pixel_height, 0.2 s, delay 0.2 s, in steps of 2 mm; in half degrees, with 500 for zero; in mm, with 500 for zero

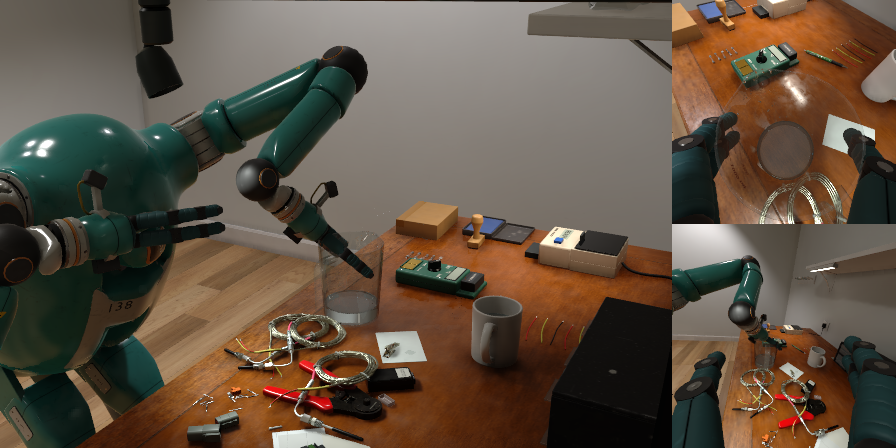R -215 346 966, 72 7 69, 68 -22 -70, 126, tips 0 -75 146, 12 74 147, -12 74 147. L 17 534 1273, 65 71 26, 38 -1 -93, 116, tips 0 75 144, 12 -59 148, -12 -57 148. Camera 1402, -1 35 94, 100 1 0

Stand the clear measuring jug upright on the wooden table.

R181218528 L348256434500500500510t500508498i500486499m500483498
